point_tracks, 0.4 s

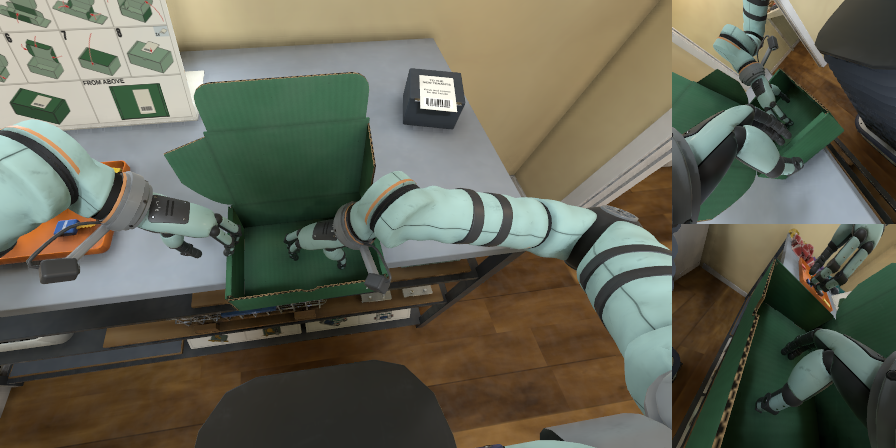R -32 60 508, -4 50 86, -97 -23 9, 68, tips 12 -2 104, 17 78 106, 3 80 105. L -178 37 424, -2 50 86, -98 15 -12, 30, tips 12 -18 104, 17 -60 105, 3 -61 105. Base. Head -8 50. Camera 1304, 2 -50 -86
0: (314.7, 223.1, 0.405)
1: (341.4, 264.3, 0.504)
2: (291.7, 252.1, 0.512)
3: (0.012, -0.002, 0.104)
4: (0.017, 0.078, 0.106)
5: (0.003, 0.080, 0.105)
10: (172.9, 201.9, 0.320)
11: (192.6, 252.0, 0.421)
12: (228.3, 246.4, 0.427)
13: (0.012, -0.018, 0.104)
14: (0.017, -0.060, 0.105)
15: (0.003, -0.061, 0.105)
base: (0.000, 0.000, 0.000)
head: (-0.139, 0.865)

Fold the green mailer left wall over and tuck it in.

0: (314.0, 226.1, 0.414)
1: (341.4, 266.3, 0.512)
2: (292.8, 254.7, 0.522)
3: (0.013, -0.001, 0.105)
4: (0.017, 0.079, 0.106)
5: (0.004, 0.080, 0.105)
10: (177.0, 202.5, 0.326)
11: (195.5, 251.9, 0.427)
12: (230.6, 246.3, 0.433)
13: (0.012, -0.017, 0.104)
14: (0.018, -0.060, 0.105)
15: (0.003, -0.060, 0.105)
